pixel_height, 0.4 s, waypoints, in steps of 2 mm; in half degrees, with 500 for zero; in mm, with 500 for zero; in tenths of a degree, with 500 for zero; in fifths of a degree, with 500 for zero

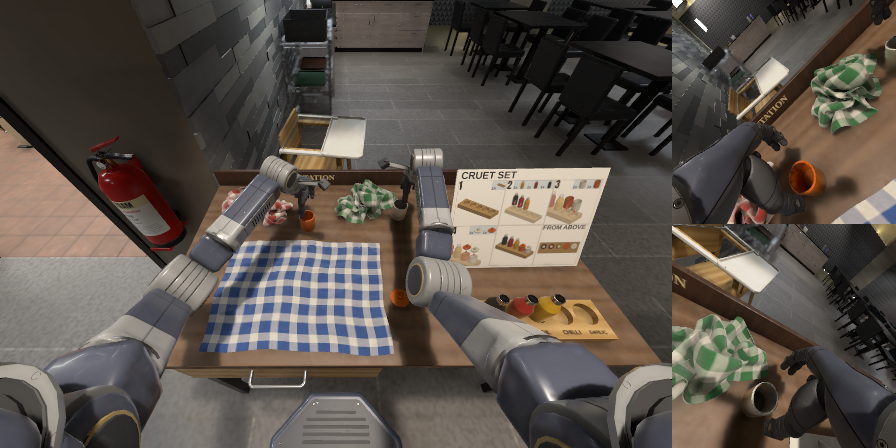R 234 555 619, 0 100 0, 24 0 97, 76, tips 15 1 125, 24 92 126, 6 92 126, -10 40 66, -22 39 60. L -98 555 570, -1 100 0, -19 0 -98, 76, tips 15 -1 125, 24 -92 125, 6 -92 126, -10 -40 66, -21 -39 59. Base. Head 0 49. Camera 1460, 0 75 66, 100 0 0

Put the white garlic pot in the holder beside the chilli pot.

R399207421500500500501t500500500i500500500m500500500r500500500l501501499 L306218421499501500501t500500500i500500500m500500500r500500499l500500500 B500500500 E500500
